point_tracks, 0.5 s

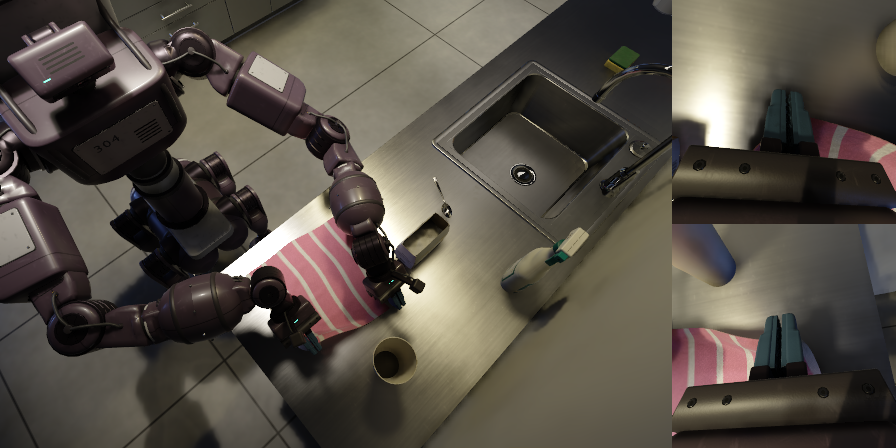R -52 265 803, 50 80 35, -76 59 -27, 2. L 150 190 905, 42 76 50, -75 60 -28, 3. Camera 925, 0 -41 -91
0: (281.6, 304.6, 0.761)
1: (315.4, 340.4, 0.806)
2: (307.6, 347.4, 0.800)
10: (378.2, 266.0, 0.845)
11: (392.3, 302.9, 0.902)
12: (398.8, 296.8, 0.909)

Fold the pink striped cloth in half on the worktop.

0: (281.8, 304.7, 0.761)
1: (316.2, 340.0, 0.806)
2: (307.2, 348.0, 0.799)
10: (370.2, 241.5, 0.832)
11: (389.2, 282.4, 0.876)
12: (395.1, 277.1, 0.882)
